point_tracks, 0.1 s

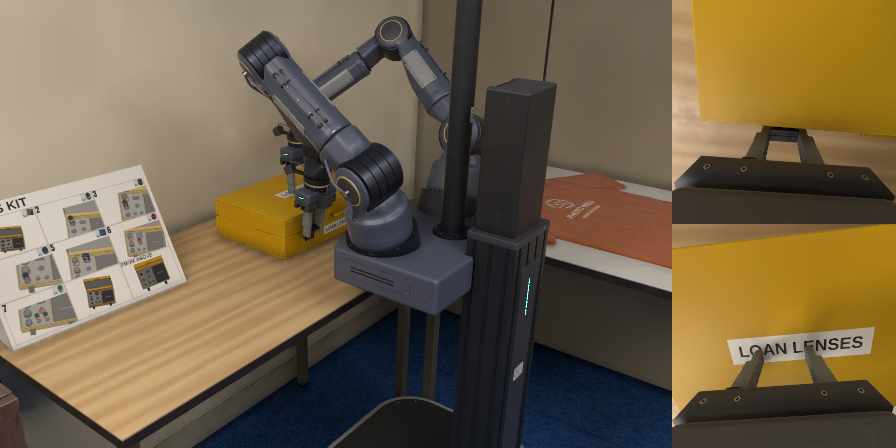R -101 -106 1965, 0 92 38, 63 -30 72, 58. L -60 14 1817, -9 89 45, 63 -30 72, 36. Base. Camera 778, 0 -92 -38
0: (298.5, 144.1, 1.919)
1: (289.7, 189.0, 1.936)
2: (308.3, 181.8, 1.993)
10: (315.5, 186.3, 1.764)
11: (318.7, 225.2, 1.838)
12: (304.7, 231.7, 1.797)
base: (0.000, 0.000, 0.000)

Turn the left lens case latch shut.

0: (298.5, 148.5, 1.923)
1: (289.7, 193.2, 1.941)
2: (308.2, 186.0, 1.997)
10: (313.4, 184.7, 1.767)
11: (315.7, 223.8, 1.839)
12: (303.2, 229.6, 1.803)
